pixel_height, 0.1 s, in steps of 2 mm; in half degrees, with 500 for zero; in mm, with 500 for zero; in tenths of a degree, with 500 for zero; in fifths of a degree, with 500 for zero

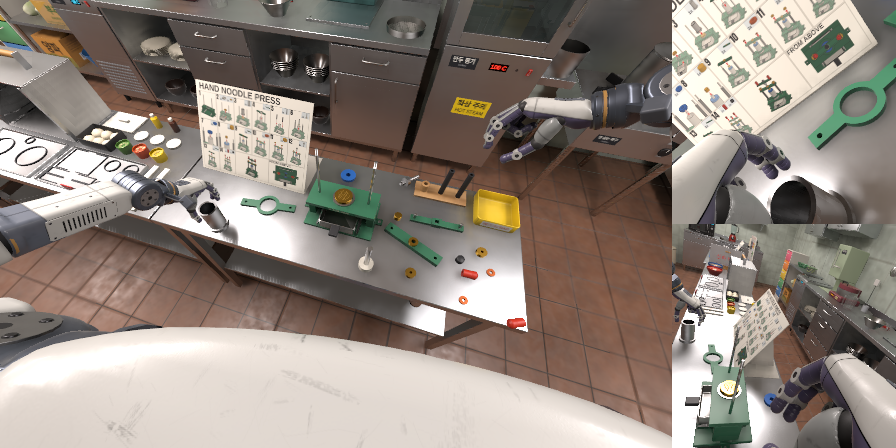R 327 358 401, -43 90 -8, -66 -26 70, 26, tips 15 26 124, 24 67 125, 7 67 125, -10 40 66, -21 39 60. L -393 635 456, -1 100 0, -29 -1 -96, 72, tips 15 -3 125, 24 -90 126, 6 -90 126, -10 -40 66, -22 -39 60. Base. Head 9 58. Camera 1502, 0 85 53, 100 0 0

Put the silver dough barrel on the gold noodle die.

R498148572500500500501t500500500i500500500m500500500r500500500l500500500 L207208428500500500501t500500500i500501500m500500500r500500500l500500500 B500500500 E500500
